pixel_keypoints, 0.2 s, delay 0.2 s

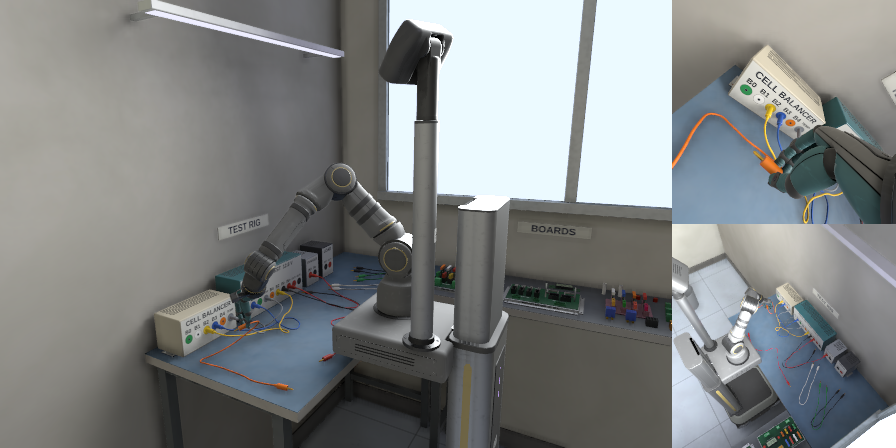R -251 279 1211, 9 97 22, -61 -12 78, 6, tips 13 31 104, 17 51 106, 3 49 105. Base. Camera 625, -2 -98 -22

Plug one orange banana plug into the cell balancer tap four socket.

R403584530406645527406642524t503519492i500486495m500494498 B500500500
